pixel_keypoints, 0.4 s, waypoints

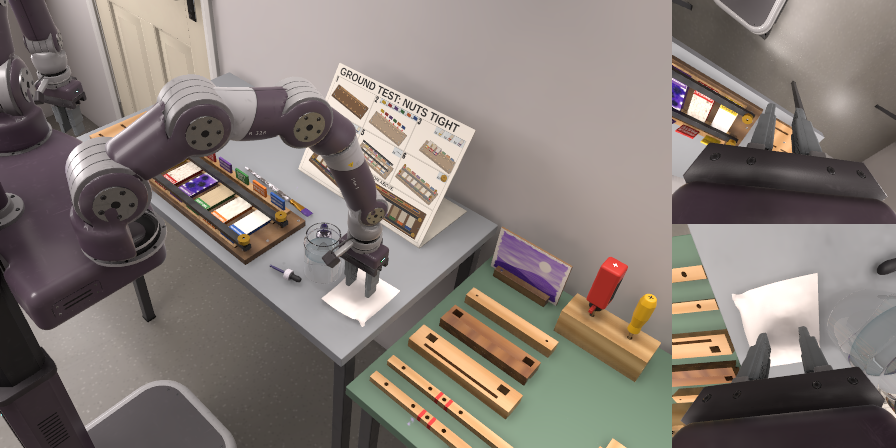R 53 129 1301, -3 74 67, -77 -44 46, 41. L -634 -233 1461, -1 74 67, -94 -23 24, 26. Base. Camera 1828, 2 -74 -68

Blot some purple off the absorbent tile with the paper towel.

R526539512534608511513587511 L223288500 B500500500
